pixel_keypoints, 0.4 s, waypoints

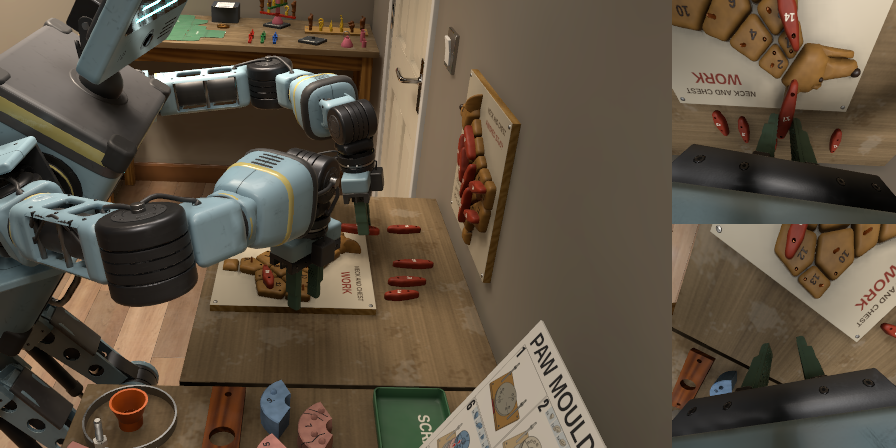R -50 113 1089, -6 87 48, 64 -34 69, 35. L 54 3 1315, 12 88 45, 15 -47 87, 18. Camera 695, 6 -88 -47

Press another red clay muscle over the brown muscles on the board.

R479515479465627477486604481 L468431460479517453475525465
